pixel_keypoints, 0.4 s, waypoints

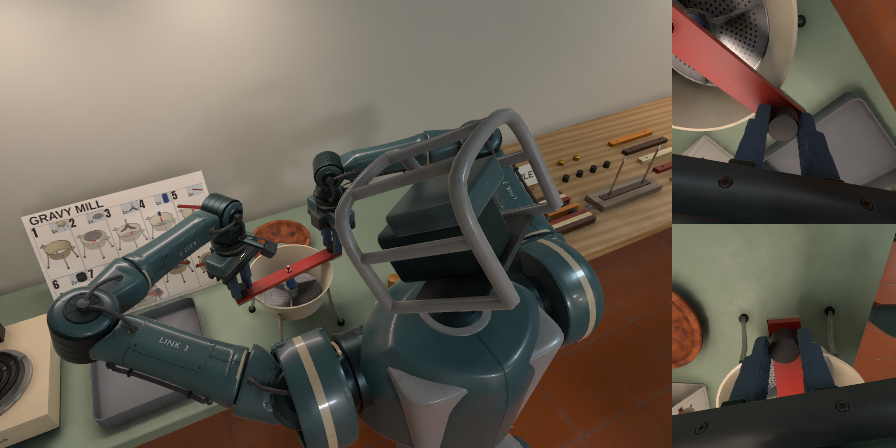R -8 47 1084, 4 76 65, 65 48 -59, 26. L -202 137 991, 4 76 64, -48 58 -65, 26. Base. Camera 925, -4 -76 -65

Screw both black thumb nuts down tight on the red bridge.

R493470500496520501495538499 L395533500396596514415591487 B500500499
